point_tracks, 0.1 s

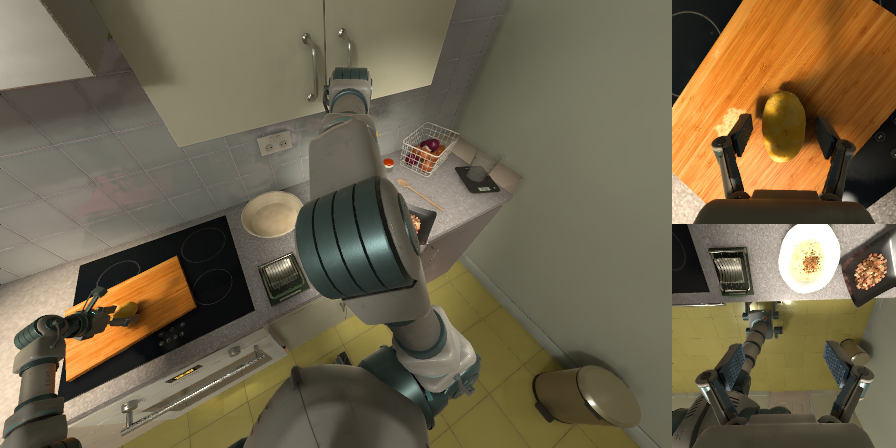R 25 -101 578, 0 62 78, 88 -38 30, 96. L -728 309 791, 3 17 99, 95 31 -8, 78. Base. Camera 859, 0 -62 -79
0: (346.9, 139.7, 0.484)
1: (324.3, 190.6, 0.561)
2: (364.3, 175.6, 0.595)
10: (84.8, 321.9, 0.673)
11: (135.7, 317.8, 0.787)
12: (110.6, 308.0, 0.795)
base: (0.000, 0.000, 0.000)

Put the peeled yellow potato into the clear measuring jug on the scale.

0: (346.9, 139.7, 0.484)
1: (324.2, 190.6, 0.560)
2: (364.3, 175.7, 0.595)
10: (84.9, 321.9, 0.672)
11: (131.5, 316.2, 0.788)
12: (114.8, 309.7, 0.793)
